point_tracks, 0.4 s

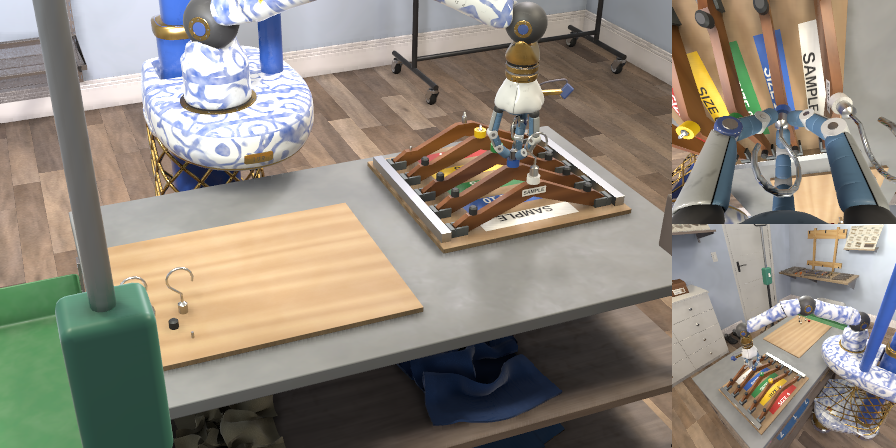R 342 -141 1798, 2 86 51, -38 48 -79, 15, tips 0 -17 147, 11 7 146, -15 7 147. Base. Camera 921, -2 -86 -51
0: (519.2, 90.8, 1.737)
1: (516.1, 145.4, 1.812)
2: (511.9, 153.0, 1.785)
3: (0.000, -0.017, 0.147)
4: (0.011, 0.007, 0.146)
5: (-0.015, 0.007, 0.147)
base: (0.000, 0.000, 0.000)

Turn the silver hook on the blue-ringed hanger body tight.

0: (518.2, 87.2, 1.733)
1: (512.5, 139.9, 1.817)
2: (513.8, 152.0, 1.772)
3: (0.000, -0.025, 0.146)
4: (0.020, 0.012, 0.146)
5: (-0.021, 0.012, 0.147)
